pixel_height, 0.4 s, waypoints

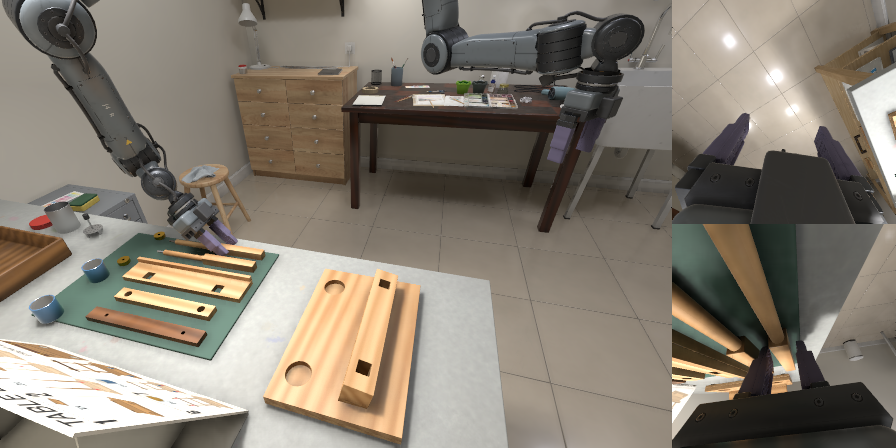R -292 487 642, 62 76 -17, 27 0 96, 34. L 488 275 659, 0 100 0, -87 0 -49, 94. Base. Camera 513, -2 56 83, 100 4 0

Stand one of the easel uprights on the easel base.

R225246026500500500492 L570149239 B500500500
